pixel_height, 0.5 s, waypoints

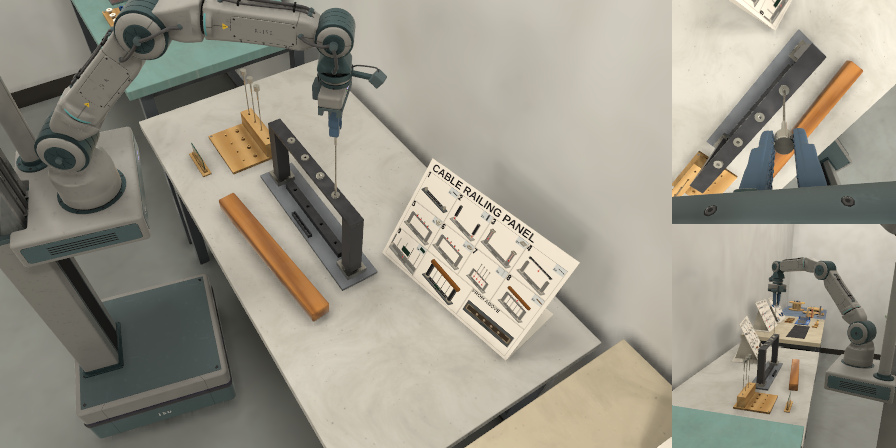R -1 784 910, 0 100 0, -22 0 -98, 16. Base. Camera 1220, 0 77 63, 100 0 0

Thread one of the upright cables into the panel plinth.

R334163327500500500491 B500500500
